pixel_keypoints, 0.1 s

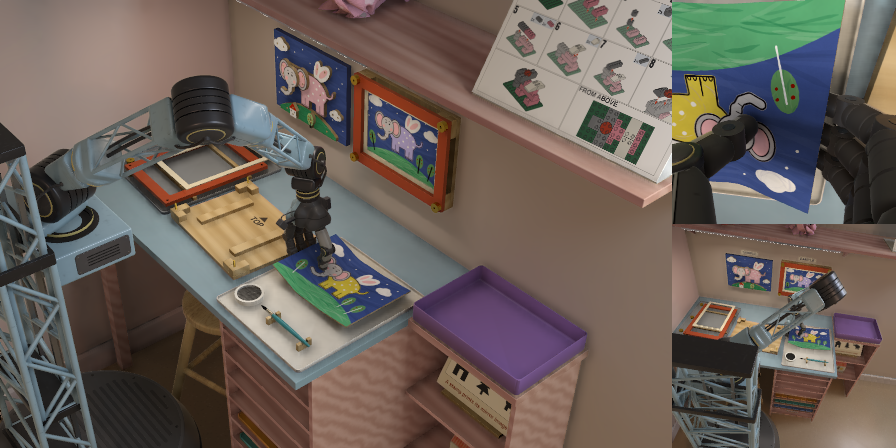R -59 84 2369, 6 86 51, -63 -37 69, 48, tips 0 -38 176, 30 33 178, 0 33 178, -30 33 178. Base. Camera 1482, 0 -82 -58

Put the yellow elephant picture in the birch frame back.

R470482502483549500469537499t500506500i500501500m500503500r500503500 B500500500
